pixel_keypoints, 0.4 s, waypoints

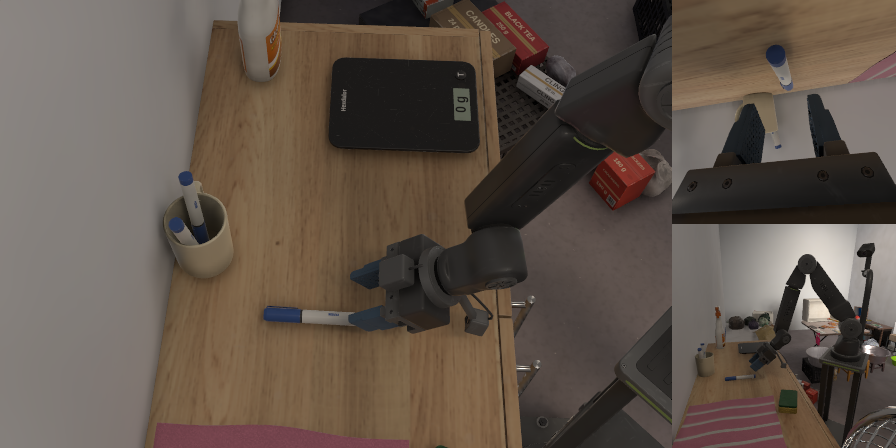R 37 92 938, -74 29 60, -5 87 -49, 45. Camera 931, 0 -49 -87

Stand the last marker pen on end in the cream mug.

R596599543519602537517664543
